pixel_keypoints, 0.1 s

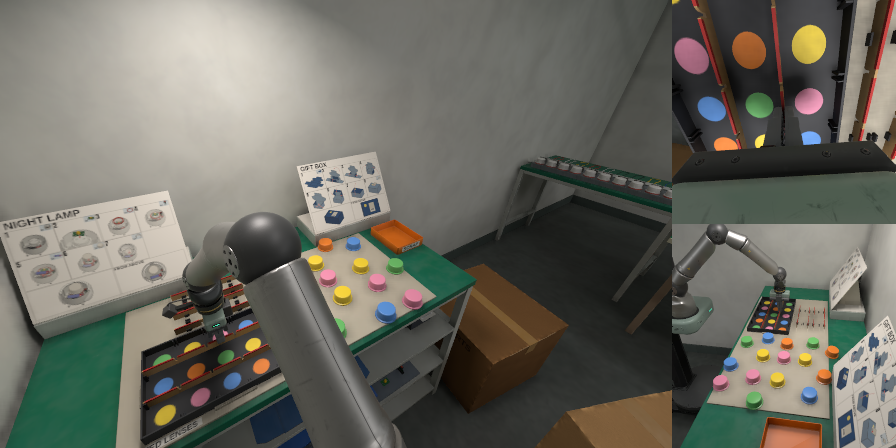R -320 312 750, -2 86 51, -52 -44 73, 2. Base. Camera 708, 0 -86 -52

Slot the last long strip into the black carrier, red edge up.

R375626506385673511384668503 B500500500
